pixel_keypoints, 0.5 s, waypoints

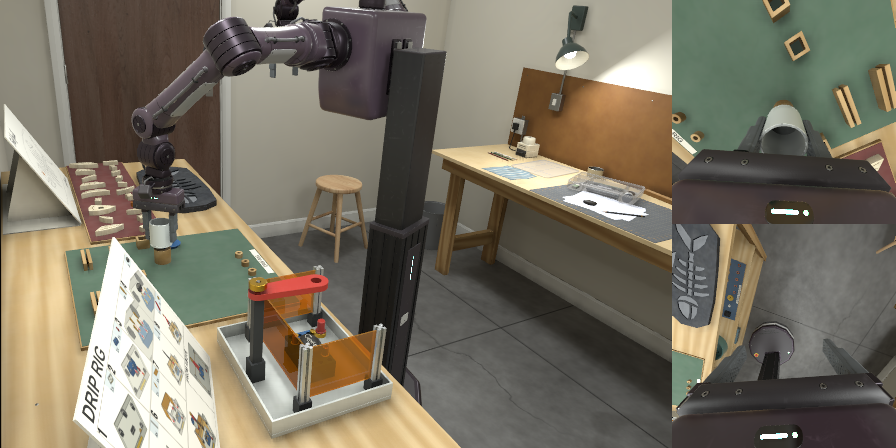R -183 -533 1896, -8 92 39, 58 -28 77, 110. L -431 28 1325, -7 92 39, -99 -11 8, 51. Base. Camera 655, 8 -92 -39

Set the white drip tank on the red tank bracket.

R449221500436276500459272500 L328419469318489470343493470 B500500500
